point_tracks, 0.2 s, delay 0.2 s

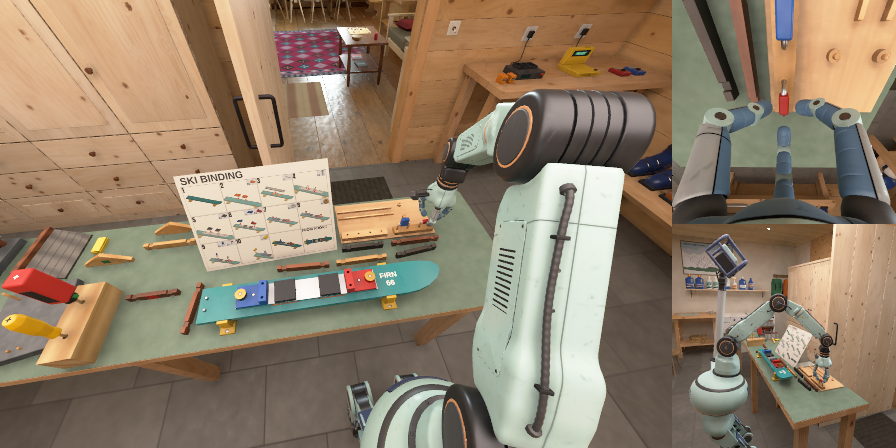R 321 -22 793, 0 63 78, 37 -73 58, 32, tips 0 -24 147, 21 12 146, -21 12 146. Base. Head -9 52. Camera 678, 0 -62 -78
0: (442.2, 190.5, 0.699)
1: (428.7, 222.0, 0.778)
2: (430.7, 211.2, 0.808)
3: (0.000, -0.024, 0.147)
4: (0.021, 0.012, 0.146)
5: (-0.021, 0.012, 0.146)
base: (0.000, 0.000, 0.000)
head: (-0.150, 0.901)

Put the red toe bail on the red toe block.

0: (440.7, 193.8, 0.710)
1: (427.5, 224.5, 0.789)
2: (429.6, 213.7, 0.819)
4: (0.020, 0.012, 0.146)
